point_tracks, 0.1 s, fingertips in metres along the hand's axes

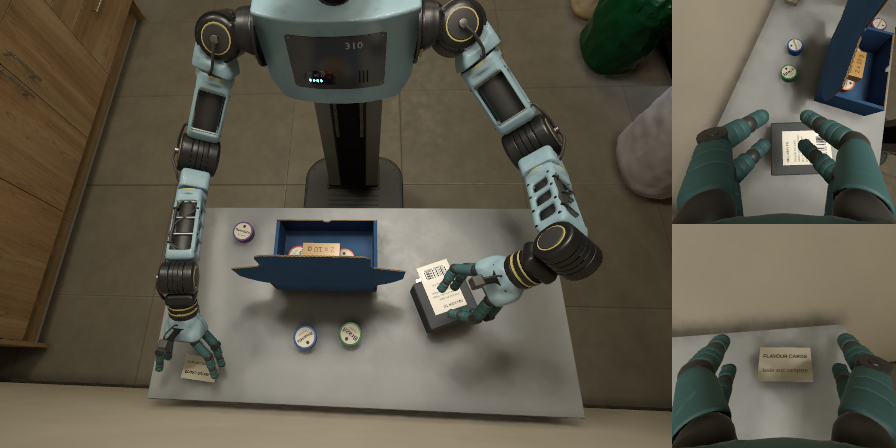R -328 315 860, -3 93 36, -99 -8 11, 112, tips 19 -64 131, 19 64 131, -19 64 131, -19 -64 131. L 225 141 719, -51 46 73, -27 -89 38, 32, tips 19 24 131, 19 -23 131, -19 -23 131, -19 24 131. Base. Camera 966, -7 -37 -93
0: (183.8, 318.0, 0.817)
1: (217.5, 366.5, 0.853)
2: (162.0, 359.5, 0.868)
3 thumb: (0.019, -0.064, 0.131)
4 index: (0.019, 0.064, 0.131)
5 middle: (-0.019, 0.064, 0.131)
6 ring: (-0.019, -0.064, 0.131)
10: (508.1, 274.9, 0.632)
11: (449.5, 285.0, 0.729)
12: (460.0, 311.4, 0.710)
13 thumb: (0.019, 0.024, 0.131)
14 index: (0.019, -0.023, 0.131)
15 middle: (-0.019, -0.023, 0.131)
16 ring: (-0.019, 0.024, 0.131)
base: (0.000, 0.000, 0.000)

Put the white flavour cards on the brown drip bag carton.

0: (185.6, 320.1, 0.825)
1: (218.2, 368.0, 0.861)
2: (164.6, 361.2, 0.875)
3 thumb: (0.019, -0.062, 0.132)
4 index: (0.019, 0.061, 0.132)
5 middle: (-0.019, 0.060, 0.132)
6 ring: (-0.019, -0.061, 0.132)
10: (508.2, 275.1, 0.632)
11: (449.5, 285.1, 0.729)
12: (460.1, 311.5, 0.710)
14 index: (0.019, -0.024, 0.131)
15 middle: (-0.019, -0.024, 0.131)
